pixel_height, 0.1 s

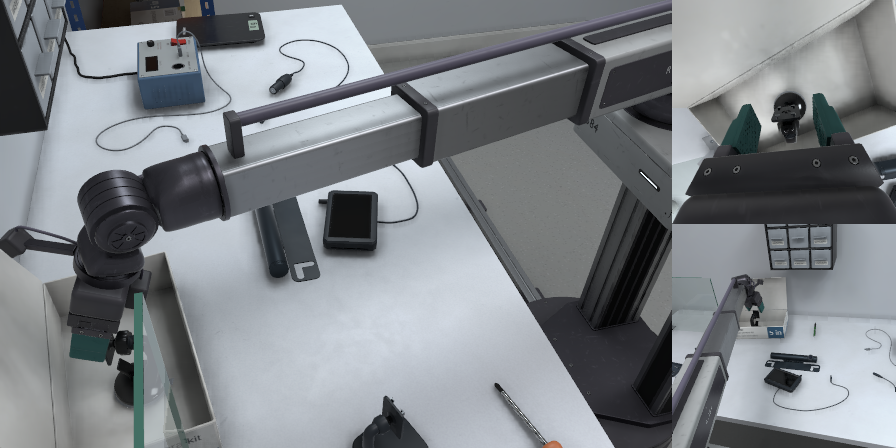R -287 582 485, -36 93 -3, -7 0 100, 63. Camera 709, 0 66 75, 100 0 0

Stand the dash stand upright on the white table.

R089312149500500499500
